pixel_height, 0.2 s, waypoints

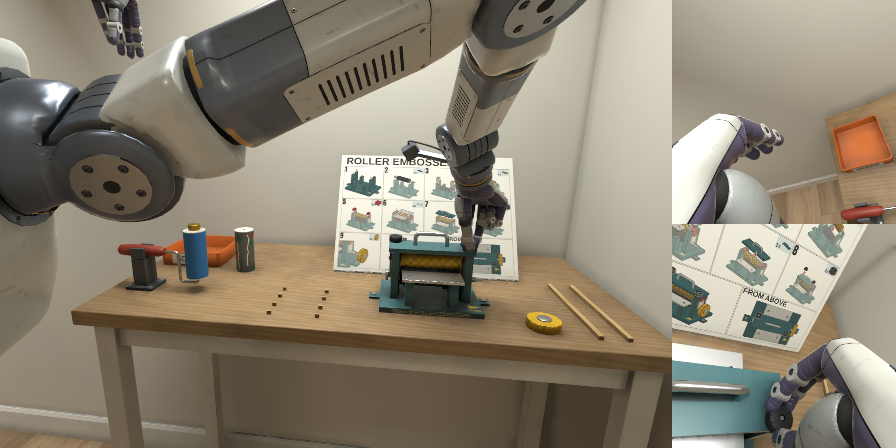R 248 207 704, 0 100 1, 60 -1 80, 11, tips 5 30 123, 24 52 125, 7 61 126, -10 42 56, -22 42 51. L -377 -141 760, 0 100 0, 16 0 -99, 96, tips 15 12 123, 21 -106 124, 4 -106 125, -13 -107 122, -28 -104 102. Base. Camera 335, 0 24 97, 100 -1 0

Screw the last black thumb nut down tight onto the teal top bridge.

R470242128499501500489t512519495i498491496m499488495r499501500l501499500 L125044476
